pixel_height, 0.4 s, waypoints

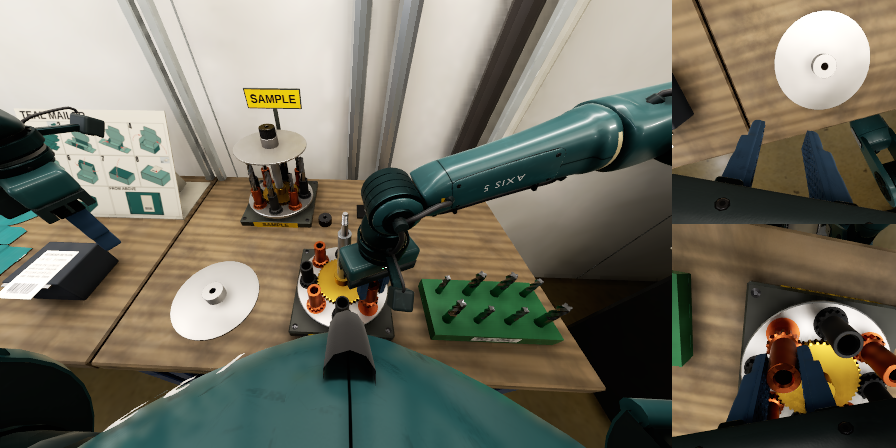R 64 378 199, 0 100 0, -94 0 -35, 25. L -359 257 225, 1 100 0, 85 0 -53, 36. Base. Camera 488, 0 72 69, 100 0 0

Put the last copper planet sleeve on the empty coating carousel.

R370290103500500501475 L099234231
